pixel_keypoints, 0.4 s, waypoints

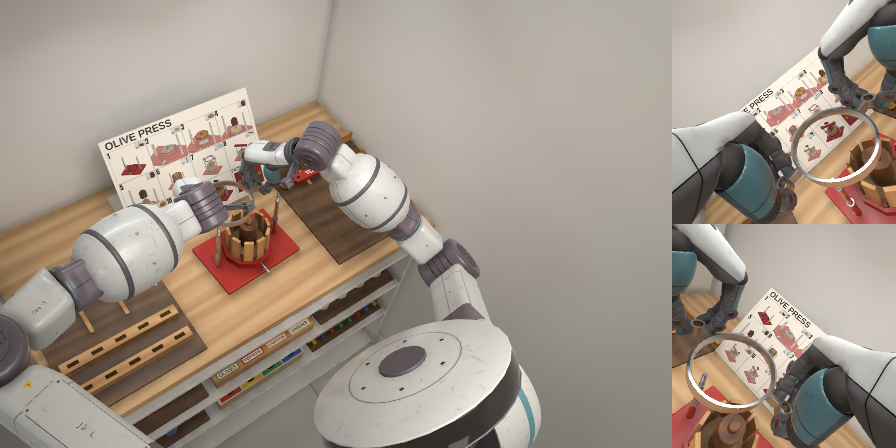R -190 -97 1500, -20 55 81, -81 -56 18, 11, tips 22 40 153, 33 72 154, 9 72 154. L -327 -10 1411, -18 54 82, 42 80 -43, 11, tips 22 -41 153, 34 -73 155, 9 -71 154. Base. Camera 1430, 15 -58 -80

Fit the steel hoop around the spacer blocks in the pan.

R448393529445443528439436526t502519494i498490496m499491496 L384448530383497530381486526t502480493i498512496m499507497 B500500500
